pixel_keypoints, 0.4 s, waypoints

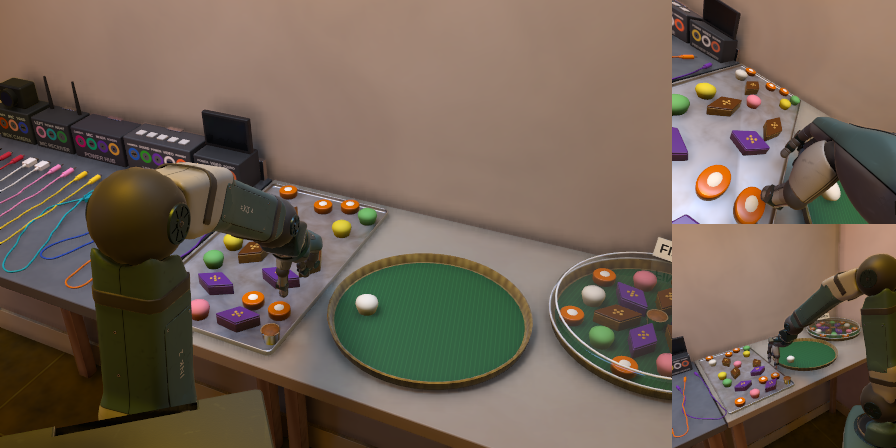R -70 97 1322, -14 77 63, 56 -46 69, 30, tips 15 15 125, 16 78 125, 6 43 74. Base. Camera 849, -3 -84 -54

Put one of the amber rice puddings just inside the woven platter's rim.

R450514482434607480453582484t500500500i500500500m500500500 B500500500
